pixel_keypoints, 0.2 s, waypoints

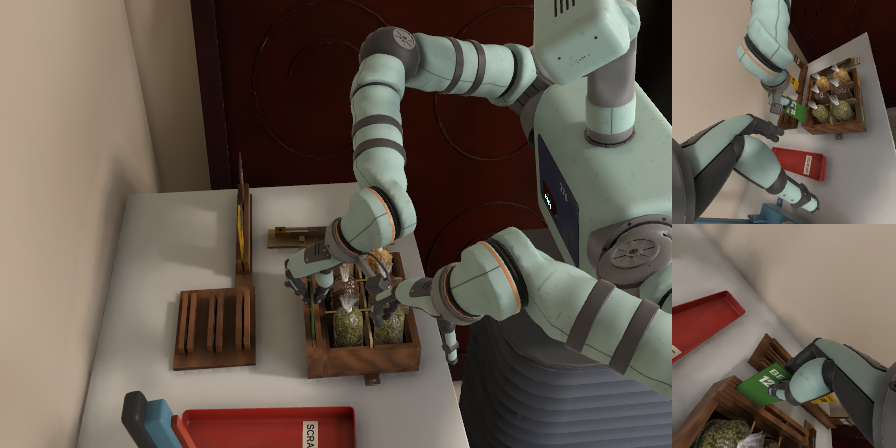R -39 107 1063, -1 66 75, -100 -6 5, 0, tips 13 30 105, 18 40 105, 4 43 104. L 97 134 878, -1 76 65, 77 42 -48, 81, tips 13 10 103, 18 -89 104, 3 -89 106. Base. Camera 923, 0 -76 -65

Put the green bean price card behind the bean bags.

R469520520479607511466605511t503513496i499495498m500496498 L587556501614695500546633501t500500500i500500500m500500500 B500500500
